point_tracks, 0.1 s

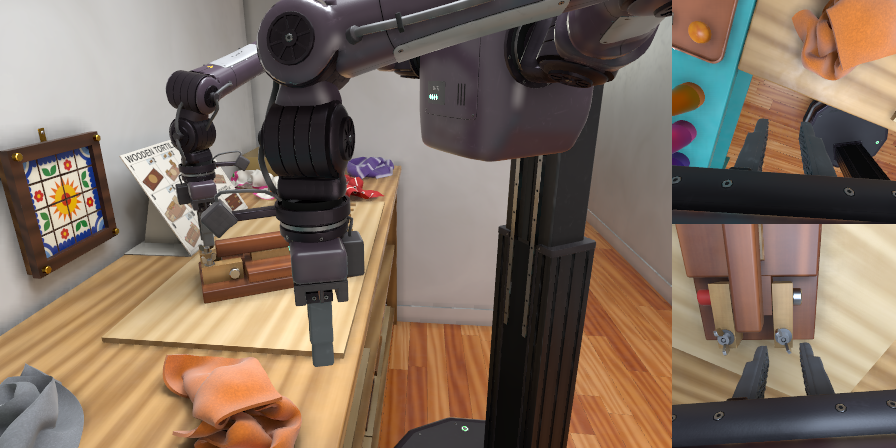R -261 26 958, 4 95 32, 39 28 -88, 30. L -15 121 485, 4 94 32, -12 -32 94, 31. Base. Camera 1279, -4 -95 -32
0: (198.2, 178.0, 0.919)
1: (204.2, 232.2, 0.980)
2: (207.9, 239.7, 0.936)
10: (313.3, 231.1, 0.446)
11: (317.9, 328.0, 0.509)
12: (322.3, 355.3, 0.461)
base: (0.000, 0.000, 0.000)

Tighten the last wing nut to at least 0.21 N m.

0: (202.0, 151.7, 0.908)
1: (206.5, 205.8, 0.986)
2: (213.6, 217.4, 0.907)
10: (313.5, 230.4, 0.446)
11: (318.1, 327.5, 0.509)
12: (322.6, 354.7, 0.461)
